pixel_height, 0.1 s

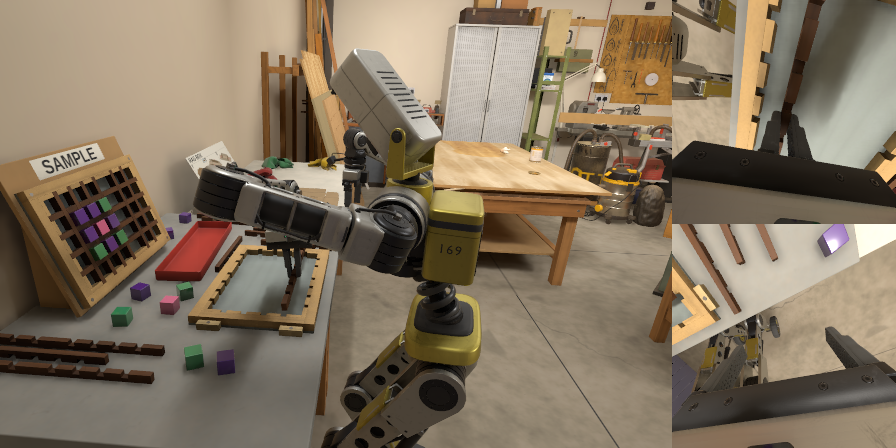R 68 405 1284, 0 100 0, 29 0 96, 110. L -89 484 949, 12 99 -2, -99 12 5, 11. Base. Camera 536, 1 35 94, 100 -3 0

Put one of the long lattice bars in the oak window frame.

R352203132 L294273045501501500489 B500500500
